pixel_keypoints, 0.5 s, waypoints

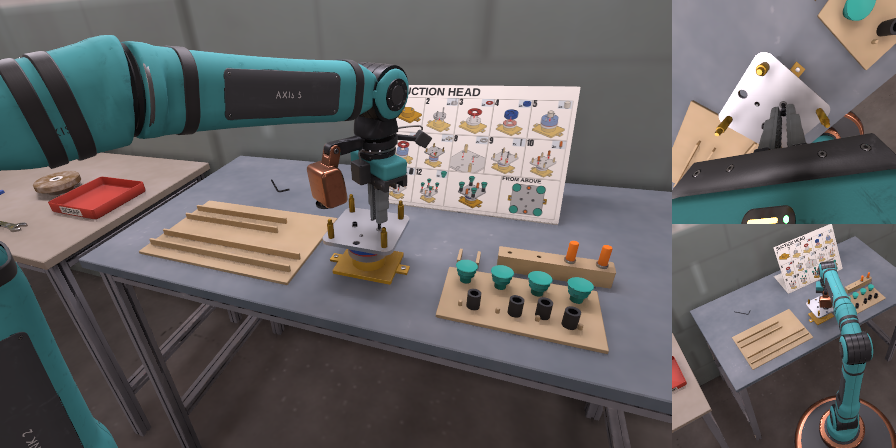R 80 -18 752, 8 86 51, 47 42 -78, 9. Camera 1315, -8 -86 -51

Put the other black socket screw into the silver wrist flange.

R540409513538494508545500517
